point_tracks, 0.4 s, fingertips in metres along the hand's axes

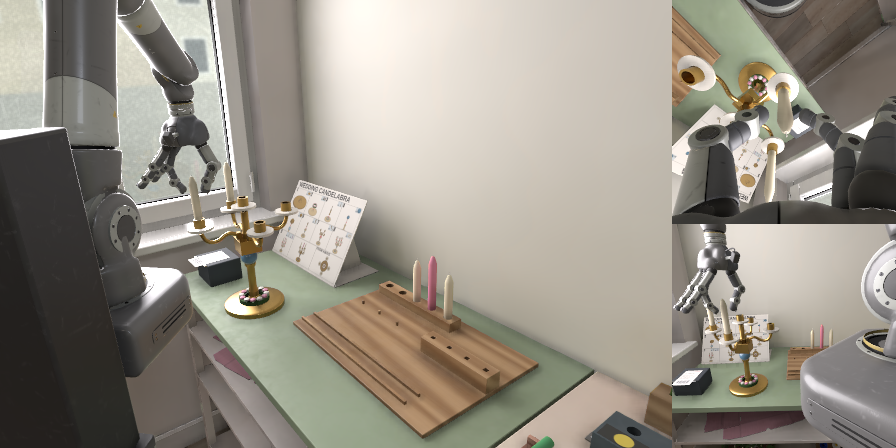R -363 -99 1151, 4 93 36, -99 -2 15, 39, tips 0 -32 176, 30 122 160, 0 30 178, -30 122 159. Base. Camera 1405, -5 -94 -33
0: (184.8, 136.7, 1.108)
1: (203.1, 184.1, 1.147)
2: (181.3, 183.9, 1.156)
3 thumb: (0.000, -0.032, 0.176)
4 index: (0.030, 0.122, 0.160)
5 middle: (0.000, 0.030, 0.178)
6 ring: (-0.030, 0.122, 0.159)
base: (0.000, 0.000, 0.000)

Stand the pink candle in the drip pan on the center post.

0: (188.2, 107.2, 1.083)
1: (206.8, 156.7, 1.121)
2: (184.3, 156.7, 1.130)
3 thumb: (0.000, -0.032, 0.175)
4 index: (0.030, 0.125, 0.157)
5 middle: (0.000, 0.031, 0.178)
6 ring: (-0.030, 0.126, 0.156)
